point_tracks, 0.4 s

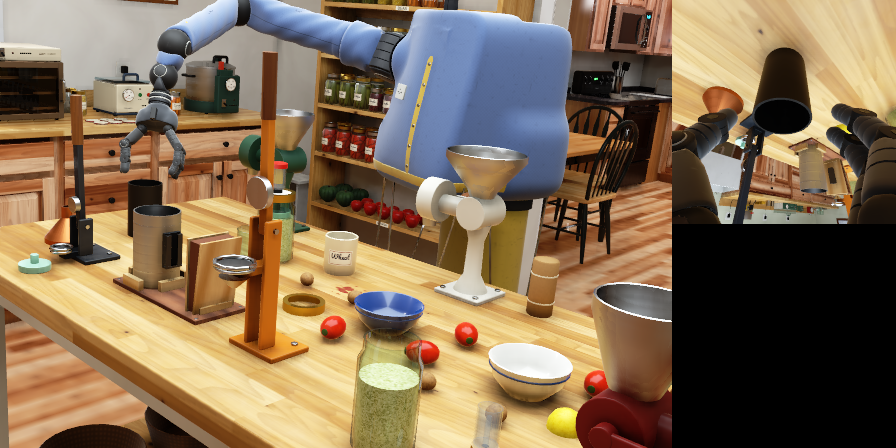R -493 -148 2071, -9 97 -24, 100 8 -2, 108, tips 0 -66 177, 15 64 178, -15 64 178. Base. Camera 591, 8 -96 -25
0: (155.3, 124.4, 2.100)
1: (125.0, 165.0, 2.073)
2: (172.9, 168.9, 2.070)
3: (0.000, -0.066, 0.177)
4: (0.015, 0.064, 0.178)
5: (-0.015, 0.064, 0.178)
base: (0.000, 0.000, 0.000)

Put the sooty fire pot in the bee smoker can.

0: (149.4, 115.1, 2.036)
1: (122.3, 159.3, 2.047)
2: (171.0, 163.1, 2.044)
3: (0.000, -0.067, 0.177)
4: (0.015, 0.065, 0.178)
5: (-0.015, 0.065, 0.178)
